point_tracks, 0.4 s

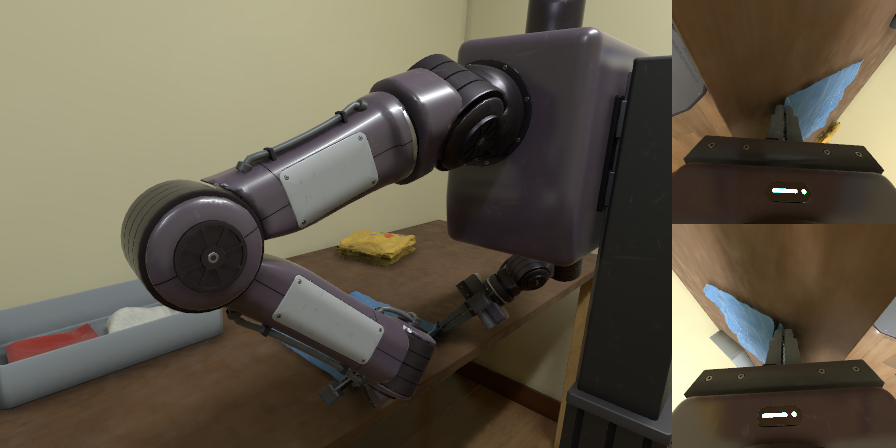R 244 223 967, -71 62 34, 51 78 -35, 2. L 35 269 766, -18 49 85, -51 -79 35, 2. Base. Camera 1271, 2 -97 -25
0: (490.8, 293.3, 0.927)
1: (442.5, 319.5, 0.971)
2: (448.6, 328.3, 0.963)
10: (372.6, 361.3, 0.664)
11: (352.0, 371.1, 0.770)
12: (358.5, 382.4, 0.762)
base: (0.000, 0.000, 0.000)

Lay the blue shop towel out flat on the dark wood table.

0: (488.8, 290.5, 0.928)
1: (438.6, 313.8, 0.976)
2: (449.0, 328.8, 0.962)
10: (370.2, 357.8, 0.666)
11: (348.1, 364.7, 0.774)
12: (358.5, 382.9, 0.762)
